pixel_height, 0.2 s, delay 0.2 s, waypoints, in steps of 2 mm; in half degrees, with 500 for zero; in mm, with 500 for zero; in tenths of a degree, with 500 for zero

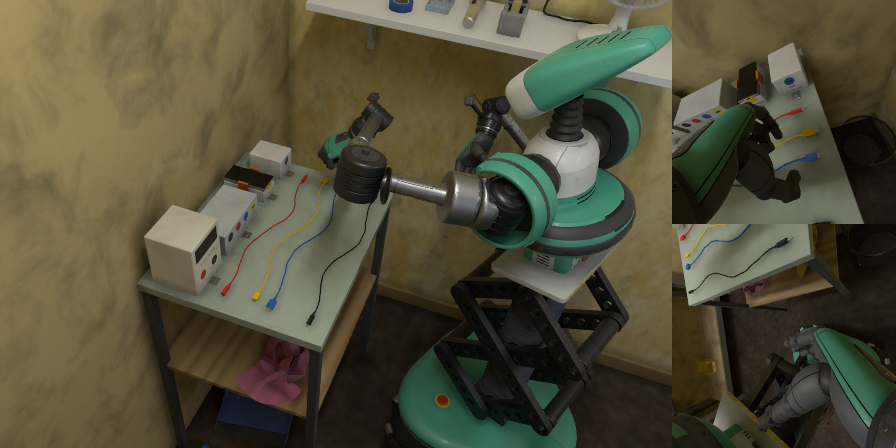R 424 978 1253, 7 24 -97, -62 77 15, 96, tips 15 -12 123, 21 106 124, 4 106 125, -13 107 122, -28 104 102. L 72 1009 1328, 12 98 14, 99 -10 -14, 30, tips 16 -12 116, 17 -70 108, 6 -44 74, -10 -40 66, -21 -39 60. Base. Camera 1901, 4 68 73, 100 -6 0

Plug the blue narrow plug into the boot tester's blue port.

R474179462500500500500 L339176423491504513485t501487491i500504500m500500500r500500500l500500500 B500500500
